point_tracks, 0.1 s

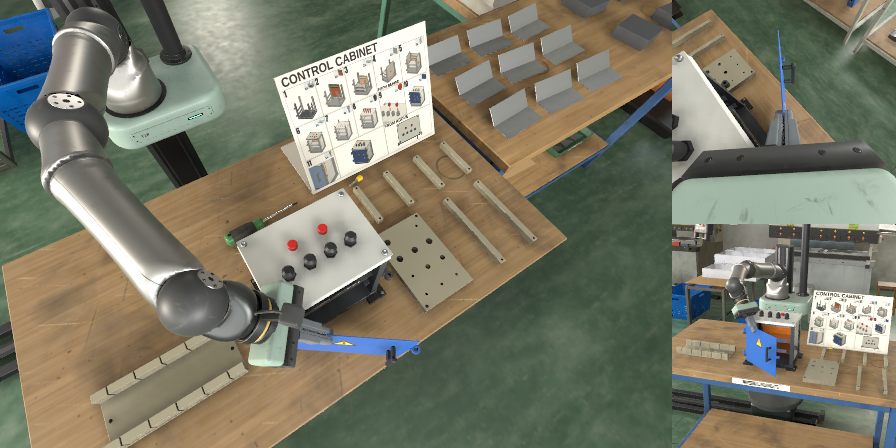R -19 179 532, 66 39 64, -6 88 -47, 2. Base. Camera 750, 2 -47 -88
0: (263.1, 319.3, 0.455)
1: (323.4, 328.0, 0.537)
2: (322.3, 342.0, 0.527)
base: (0.000, 0.000, 0.000)

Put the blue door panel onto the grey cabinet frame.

0: (262.5, 318.8, 0.456)
1: (323.3, 327.2, 0.537)
2: (322.5, 340.1, 0.527)
